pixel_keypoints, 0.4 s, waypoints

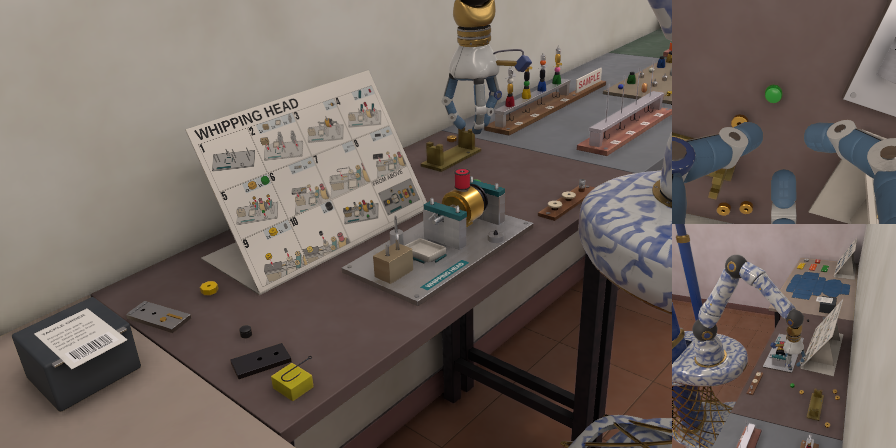R 261 -192 1317, 9 89 44, -84 31 -45, 33, tips 0 -25 147, 21 12 147, -21 12 147. Base. Camera 581, -9 -89 -45

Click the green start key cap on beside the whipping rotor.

R636314537643395542629410530t500500500i501500500m499500500 B500500500
